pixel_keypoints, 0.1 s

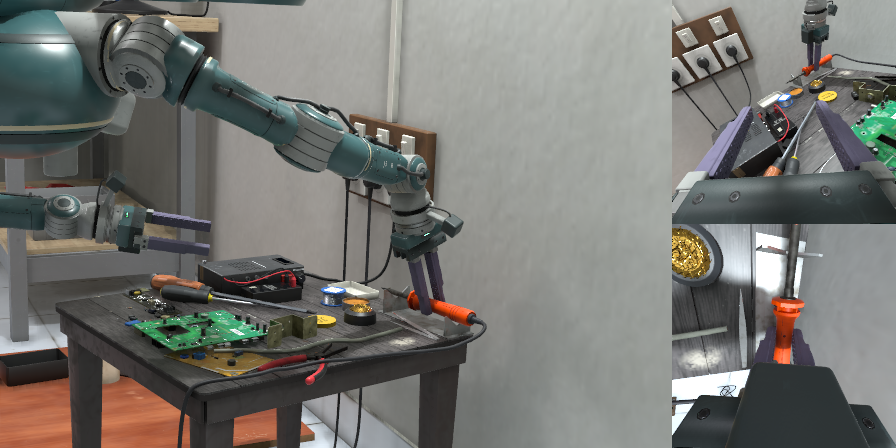R 157 129 1714, 22 90 37, 77 -40 51, 19. L -221 22 1753, 98 15 16, 8 42 -90, 80. Camera 504, 3 -98 -20

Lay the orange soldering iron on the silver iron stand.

R581521500590624503599616497 L295502500
